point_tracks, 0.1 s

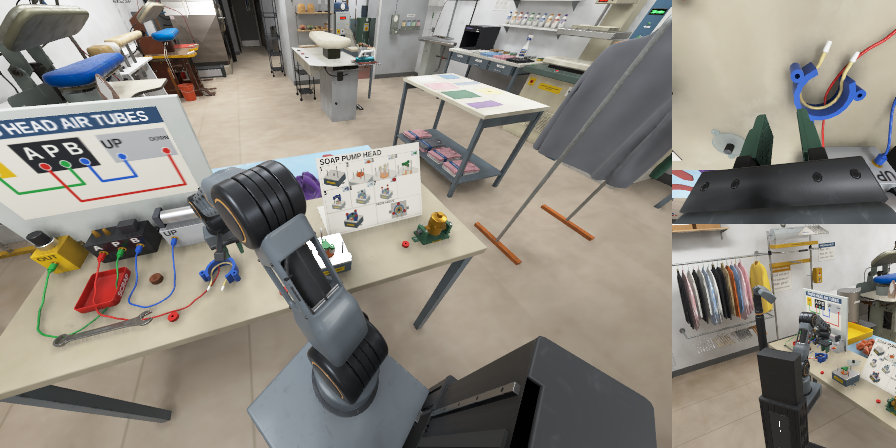R -322 79 702, 0 70 71, -89 33 -32, 32. Base. Head -48 45. Camera 665, 0 -70 -71
0: (217.9, 221.2, 0.616)
1: (240.8, 245.2, 0.711)
2: (223.4, 251.3, 0.694)
base: (0.000, 0.000, 0.000)
head: (-0.839, 0.790)

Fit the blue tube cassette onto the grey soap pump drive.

0: (213.8, 227.9, 0.634)
1: (236.5, 250.2, 0.729)
2: (219.6, 256.8, 0.710)
head: (-0.837, 0.790)
